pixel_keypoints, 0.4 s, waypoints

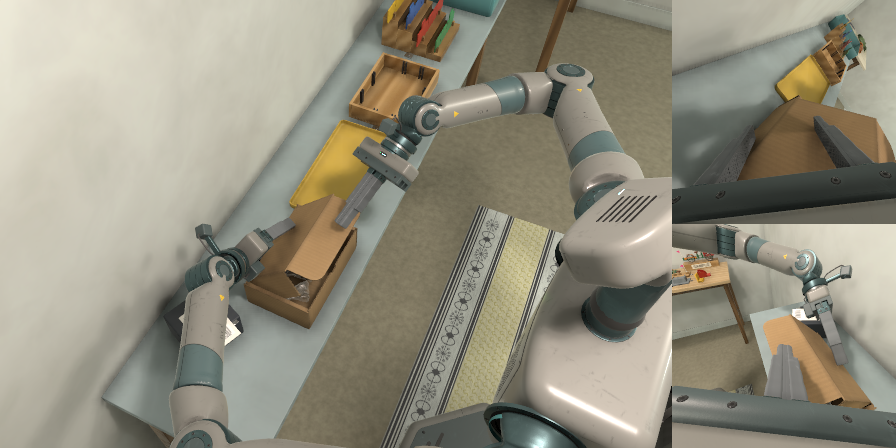R 15 -7 1251, -59 80 5, -64 -51 58, 0. L -136 32 1372, 37 -26 89, 65 -62 -45, 93. Camera 1242, 0 -58 -82

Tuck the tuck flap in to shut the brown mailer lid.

R534451474498525485491515484 L411545500453497500423543500
